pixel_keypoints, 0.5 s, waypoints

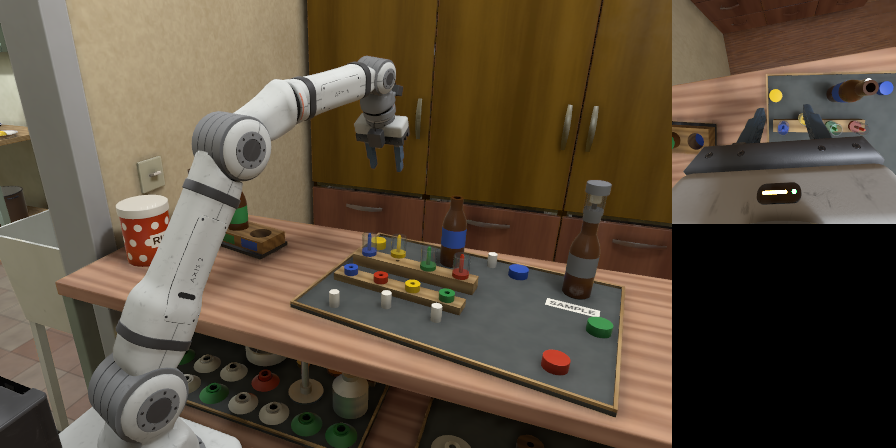R 119 -142 1097, 18 71 68, 89 17 -42, 54. Base. Camera 1662, -1 -93 -38

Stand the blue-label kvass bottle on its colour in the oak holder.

R611360466601421472632429464 B500500500
